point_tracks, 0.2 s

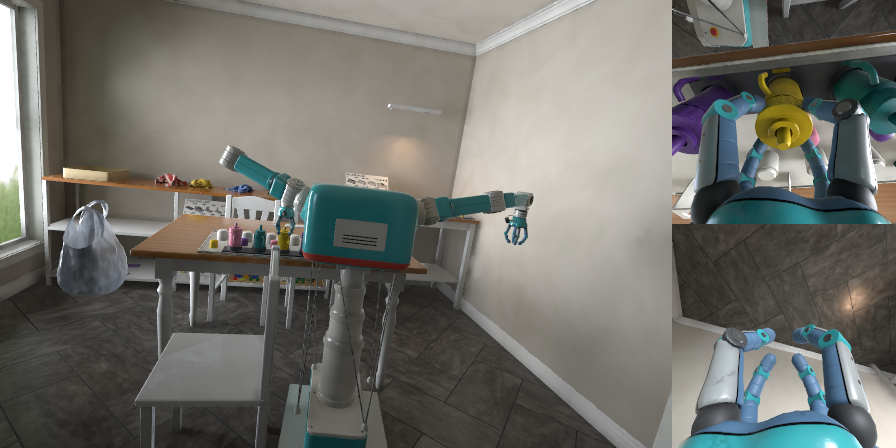R 879 88 1763, -12 98 18, 31 -13 94, 31, tips 0 -22 123, 22 0 123, 0 22 123, -22 0 123. L -249 38 1733, -12 97 19, -67 7 -74, 57, tips 0 35 122, 35 0 123, 0 -35 123, -35 0 123. Base. Camera 509, 12 -98 -19
0: (518.6, 216.9, 1.742)
1: (514.2, 241.7, 1.739)
2: (512.5, 239.8, 1.787)
3: (0.000, -0.022, 0.123)
4: (0.022, 0.000, 0.123)
5: (0.000, 0.022, 0.123)
6: (-0.022, 0.000, 0.123)
10: (285.8, 206.5, 1.710)
11: (277.3, 231.5, 1.705)
12: (289.6, 230.3, 1.762)
13: (0.000, 0.035, 0.122)
14: (0.035, 0.000, 0.123)
15: (0.000, -0.035, 0.123)
16: (-0.035, 0.000, 0.123)
base: (0.000, 0.000, 0.000)

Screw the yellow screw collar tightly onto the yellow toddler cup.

10: (285.7, 206.9, 1.711)
11: (276.7, 231.9, 1.703)
12: (290.0, 230.5, 1.764)
13: (0.000, 0.040, 0.122)
14: (0.040, 0.000, 0.123)
15: (0.000, -0.040, 0.123)
16: (-0.040, 0.000, 0.123)
